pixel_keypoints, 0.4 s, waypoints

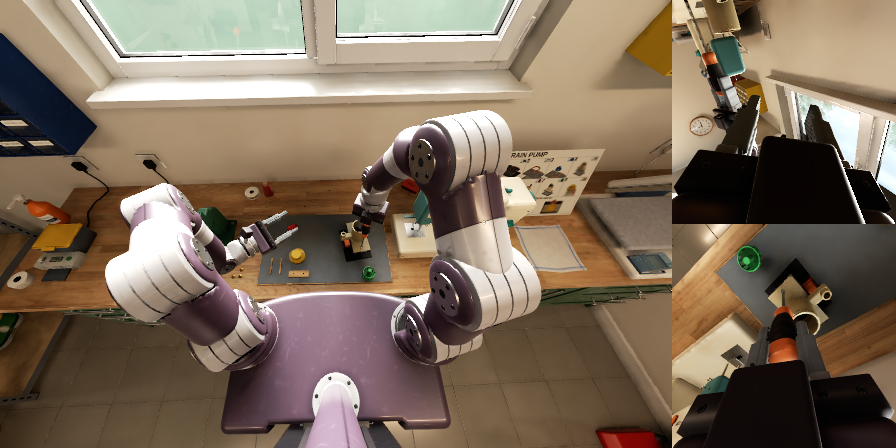R 100 4 733, 0 51 86, -92 -33 20, 29. L -154 -3 732, 79 -49 38, -56 -83 9, 54. Base. Camera 889, 0 -52 -86

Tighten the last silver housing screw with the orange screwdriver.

R535471509533504511526501505 L419525500 B500500500
